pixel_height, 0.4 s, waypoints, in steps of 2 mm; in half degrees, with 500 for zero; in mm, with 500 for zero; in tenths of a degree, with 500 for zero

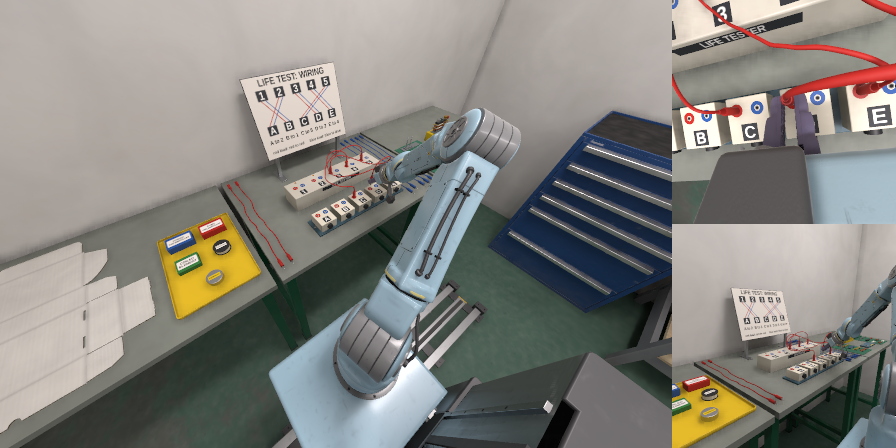R 144 552 733, -43 70 57, 80 1 60, 11. Base. Camera 1498, 0 74 67, 100 0 0

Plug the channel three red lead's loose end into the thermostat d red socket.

R370183464501500500489 B500500500
